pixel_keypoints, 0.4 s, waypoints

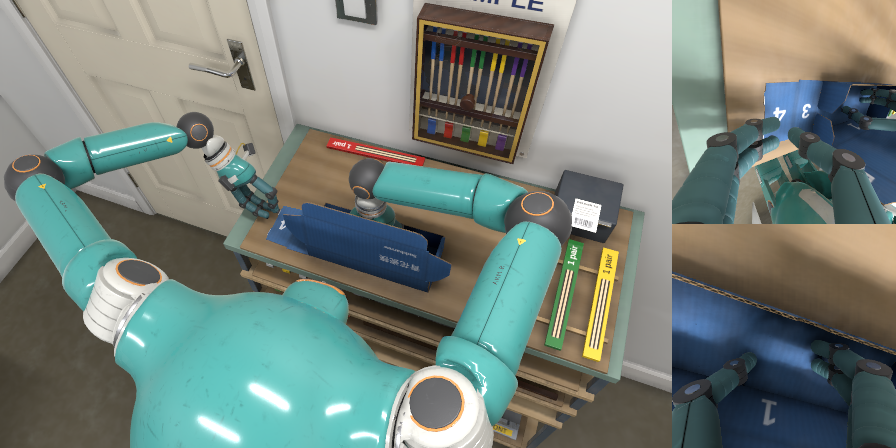R 83 47 1136, 10 54 83, 99 -5 -9, 59, tips 0 -39 145, 12 37 147, -12 38 146. L -147 -35 1171, 57 65 51, 73 -12 -67, 8, tips 0 13 145, 12 -12 147, -12 -12 146. Base. Camera 1855, -9 -55 -83

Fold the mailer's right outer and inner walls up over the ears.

R536489510518537509558534509t500498501i500502501m500498501 L407433521446487519432489528t500511500i500490500m500490500 B499500500
